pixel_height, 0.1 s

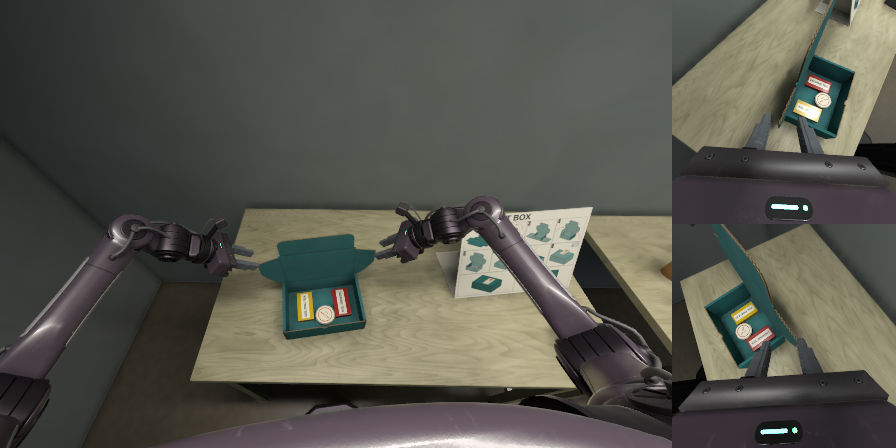R 131 614 416, -58 78 23, 40 3 92, 38. L -237 617 383, 57 77 28, 47 -3 -88, 38. Base. Camera 862, 0 77 64, 100 0 0

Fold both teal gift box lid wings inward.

R381244245501478502500 L249259245500500500500 B500500500
